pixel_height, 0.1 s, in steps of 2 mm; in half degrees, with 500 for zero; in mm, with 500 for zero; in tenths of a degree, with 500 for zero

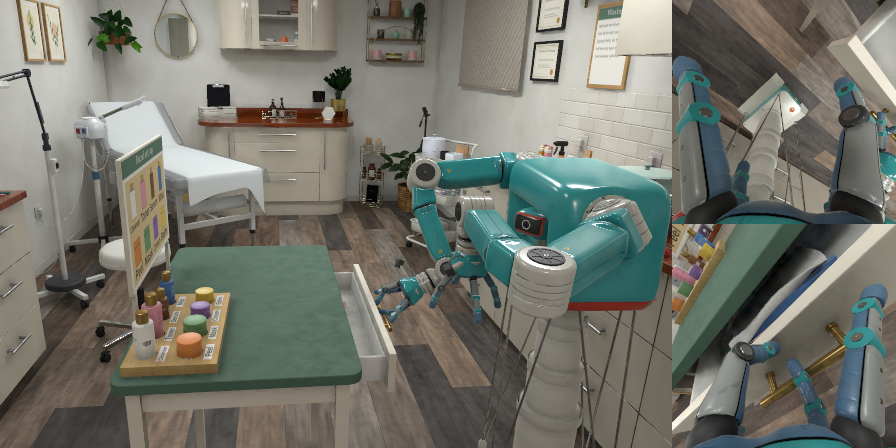R 139 653 1358, -87 48 -11, 48 88 5, 15, tips 0 -15 123, 92 0 112, 0 14 123, -96 0 109. L 299 503 1067, 0 100 1, -100 0 -4, 126, tips 0 73 123, 95 0 109, 0 -73 123, -97 0 108. Base. Camera 1426, 1 29 96, 100 -2 0

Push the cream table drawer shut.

R372306387500500501505t500496502i504500496m500500500r499500500 L464303462t500500501i501500499m500500500r500500500 B500500500
